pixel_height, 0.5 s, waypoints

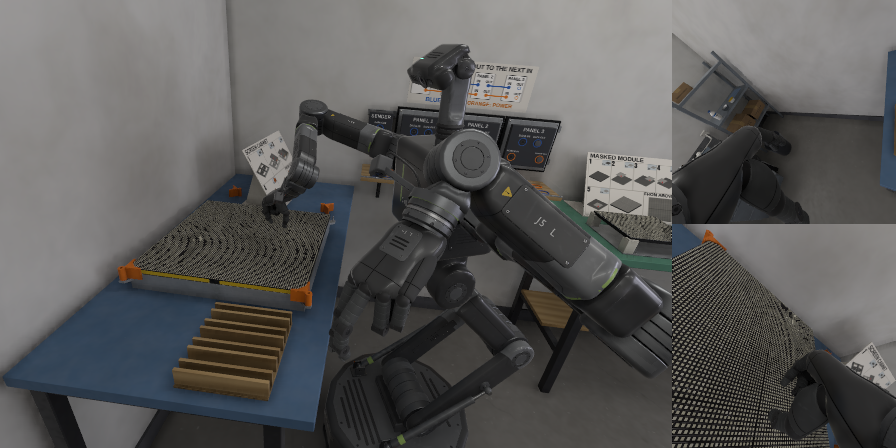R -151 510 1018, 9 98 20, -89 -1 45, 21, tips 15 22 124, 15 72 125, 7 44 74, -10 41 65, -21 39 59. L 66 305 340, 0 100 0, 73 0 69, 95, tips 15 8 124, 24 -101 126, 7 -101 125, -10 -40 66, -22 -39 60. Base. Camera 651, 3 44 90, 100 -7 0

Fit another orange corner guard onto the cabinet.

R290204138484567515501t500500500i500500500m500500500r500500500l500500500 L371324346500500500499t500500500i500500500m500500500r500500500l500500500 B500500500
